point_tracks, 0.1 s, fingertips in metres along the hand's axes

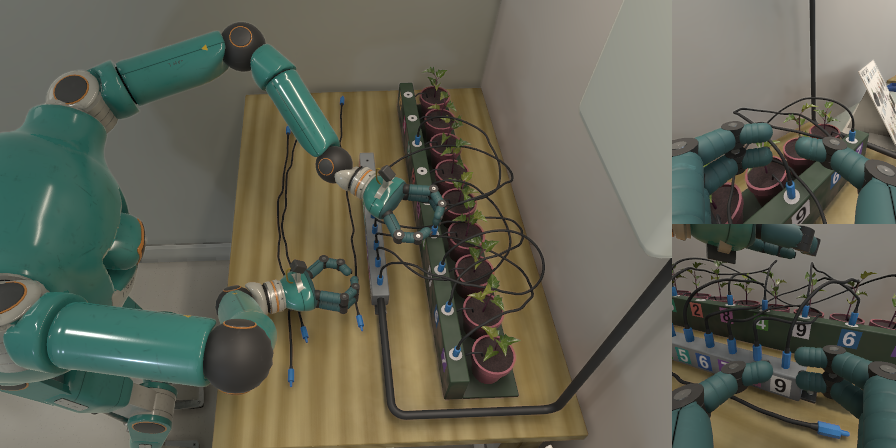R 36 103 1098, 94 -20 29, 35 65 -68, 18, tips 0 -18 130, 12 17 131, -12 17 130. L 183 7 1029, 80 52 -31, -61 71 -36, 18, tips 0 18 129, 12 -17 130, -12 -17 131. Base. Camera 1009, -1 -62 -78
0: (294.5, 290.4, 1.064)
1: (350.2, 269.1, 1.111)
2: (357.4, 282.9, 1.085)
3 thumb: (0.000, -0.018, 0.130)
4 index: (0.012, 0.017, 0.131)
5 middle: (-0.012, 0.017, 0.130)
10: (381.2, 193.4, 1.066)
11: (429.7, 234.2, 1.022)
12: (441.1, 219.3, 1.036)
13 thumb: (0.000, 0.018, 0.129)
14 index: (0.012, -0.017, 0.130)
15 middle: (-0.012, -0.017, 0.131)
base: (0.000, 0.000, 0.000)

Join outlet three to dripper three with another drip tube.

0: (289.1, 295.9, 1.029)
1: (338.8, 269.2, 1.098)
2: (349.3, 282.7, 1.076)
5 middle: (-0.012, 0.017, 0.131)
10: (380.6, 171.3, 1.051)
11: (425.9, 214.9, 1.003)
12: (439.0, 200.4, 1.014)
13 thumb: (0.000, 0.019, 0.129)
14 index: (0.012, -0.018, 0.131)
